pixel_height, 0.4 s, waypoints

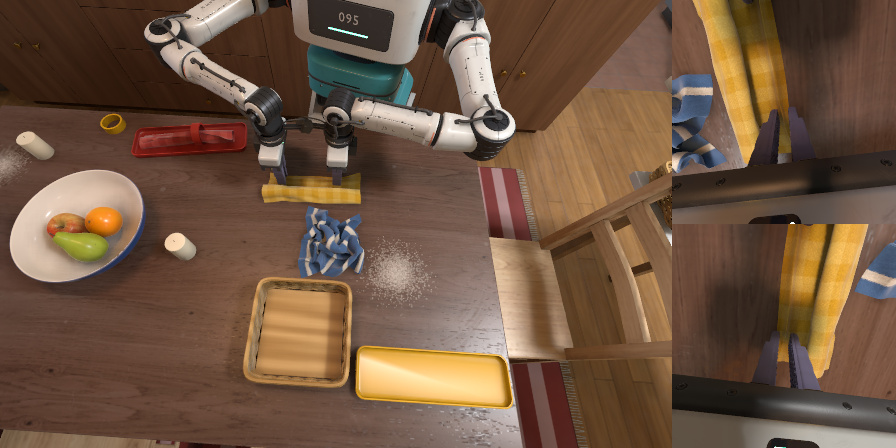R -140 741 496, 0 100 0, -6 0 -100, 15. L 16 741 494, 0 100 0, 5 0 100, 14. Base. Camera 754, 2 90 43, 100 -2 0

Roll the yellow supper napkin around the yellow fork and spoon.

R281177012499500501493 L336178012500500501494
